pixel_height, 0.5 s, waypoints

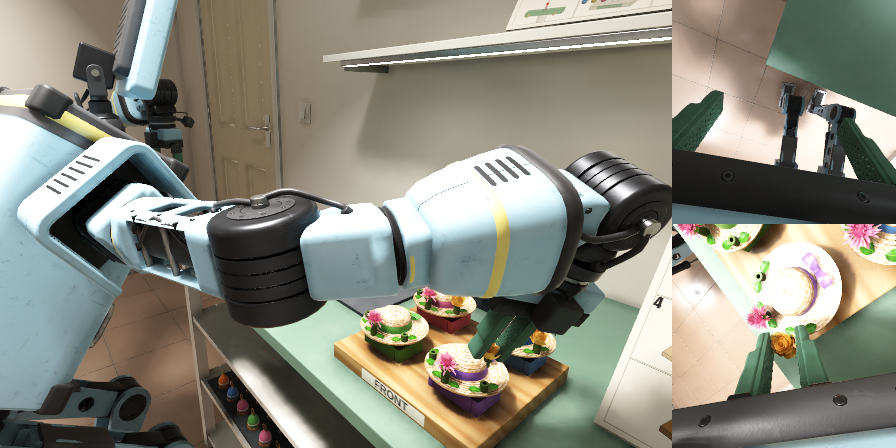R 180 281 399, -33 92 24, 94 28 19, 22. L -453 202 1072, 0 100 0, 73 0 -69, 110. Base. Camera 407, 0 31 95, 100 0 0

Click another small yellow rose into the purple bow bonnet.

R488357112500500500479 L168173204500500500500 B500500500
